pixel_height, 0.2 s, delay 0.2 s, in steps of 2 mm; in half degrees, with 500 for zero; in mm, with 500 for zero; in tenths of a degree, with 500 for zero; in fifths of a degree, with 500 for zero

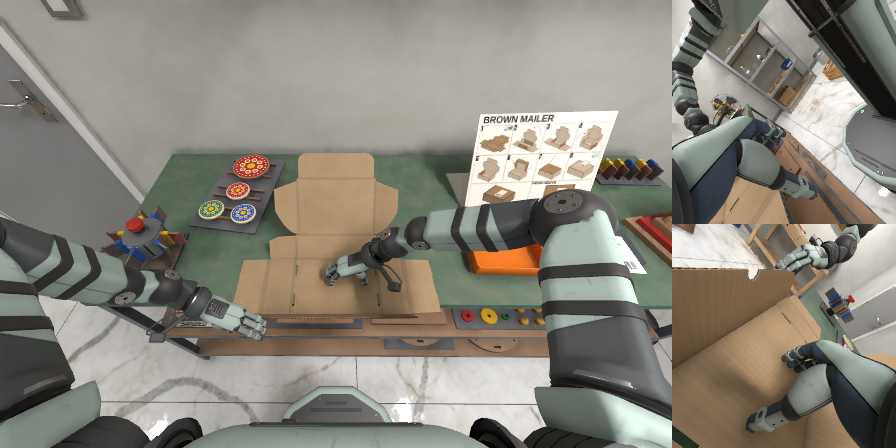R 31 656 311, -3 100 -1, -100 -3 1, 78, tips 14 -9 103, 17 83 106, 4 82 104, -10 84 102. L -216 638 175, 23 97 -7, -94 24 23, 73, tips 13 1 106, 17 -84 106, 4 -85 106, -10 -85 102. Base. Head 0 52. Camera 1469, 0 79 61, 100 0 0

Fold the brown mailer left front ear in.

R348284399499500500485t499505501i500499500m500501501r500500500 L253307417502474509504t500505499i500499500m499501500r500500500 B500500500 E500499
